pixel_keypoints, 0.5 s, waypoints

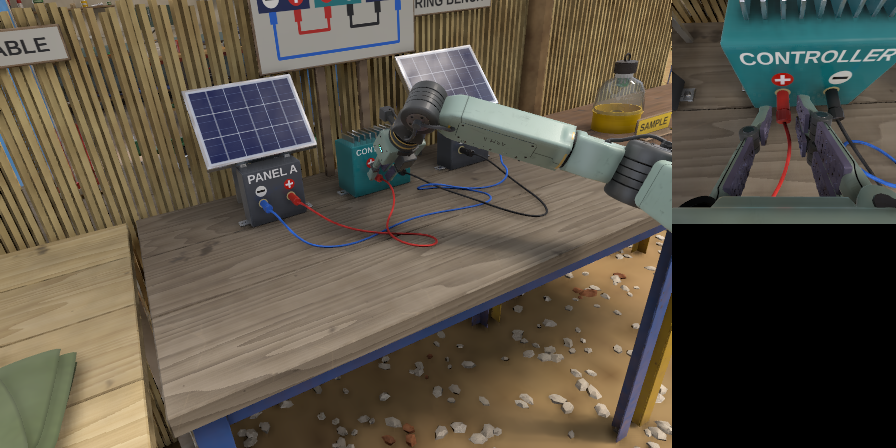R 102 -120 977, -21 34 91, 91 -26 31, 28. Base. Camera 412, -10 -89 -45

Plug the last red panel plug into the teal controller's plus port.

R586338380543394387581382402 B501500500
